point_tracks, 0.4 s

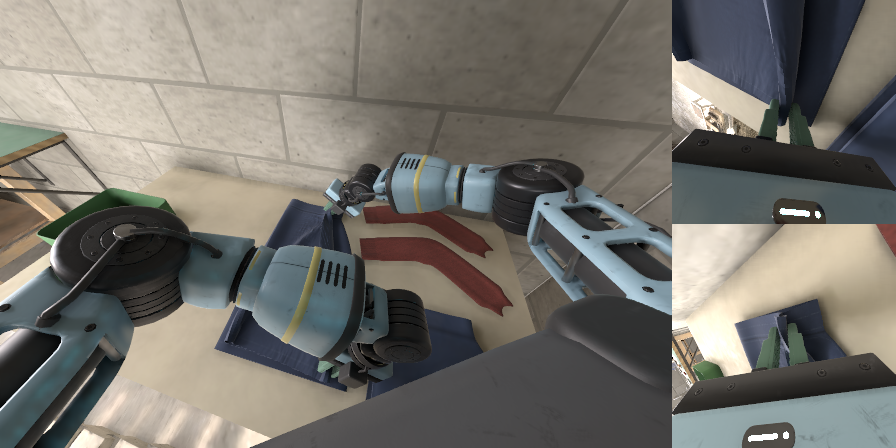R -19 -48 724, -45 25 86, 76 61 22, 13. L -12 269 421, -46 65 60, 87 48 15, 15. Base. Head -17 46. Camera 520, 0 -70 -72
0: (347.5, 194.9, 0.621)
1: (325.2, 205.0, 0.720)
2: (333.0, 211.3, 0.728)
10: (362.9, 345.6, 0.349)
11: (336.7, 369.9, 0.423)
12: (320.3, 362.7, 0.418)
base: (0.000, 0.000, 0.000)
head: (-0.301, 0.798)

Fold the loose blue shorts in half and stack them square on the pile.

0: (353.0, 192.3, 0.611)
1: (329.4, 203.3, 0.712)
2: (342.6, 212.7, 0.720)
10: (373.0, 347.6, 0.341)
11: (352.6, 375.2, 0.417)
12: (327.3, 364.6, 0.412)
